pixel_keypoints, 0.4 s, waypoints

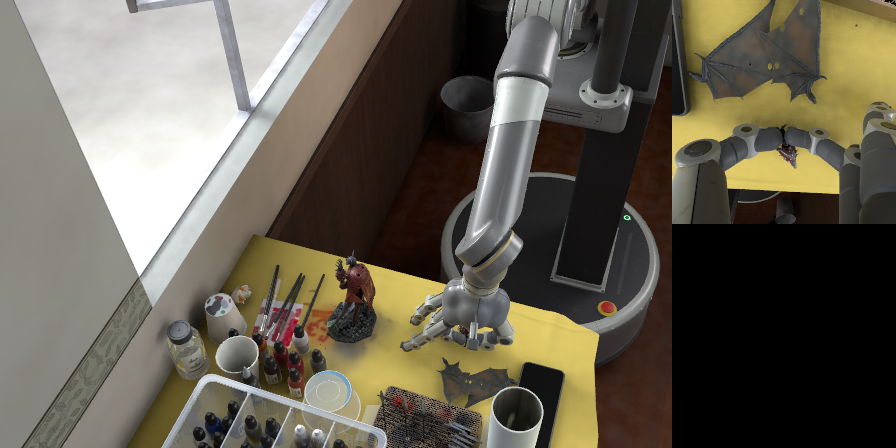R 237 215 1428, 0 64 77, -97 -18 15, 2, tips 0 -14 155, 30 103 173, 0 11 161, -30 97 175. Camera 1253, -8 -66 -75

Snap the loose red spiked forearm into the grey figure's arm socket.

R638582495633654486624651485t500503501i500505497m500485488r500498501
